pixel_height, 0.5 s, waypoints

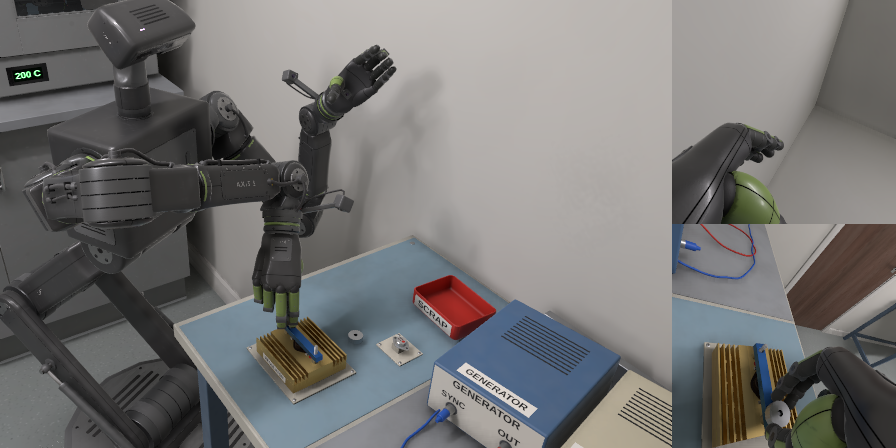R -45 683 821, 0 100 0, 1 0 -100, 20, tips 15 29 124, 24 64 125, 6 65 125, -10 40 66, -22 40 59. L 53 364 1110, 3 -33 -94, -67 69 -26, 96, tips 15 12 123, 21 -106 124, 4 -106 125, -13 -107 122, -28 -104 102. Base. Camera 756, 3 52 85, 100 -5 0

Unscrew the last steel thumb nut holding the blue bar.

R287313073500495500483t503527490i498489496m499489495r500500494l501500495 L354075393500500500500t500500500i500500500m500500500r500500500 B500500500
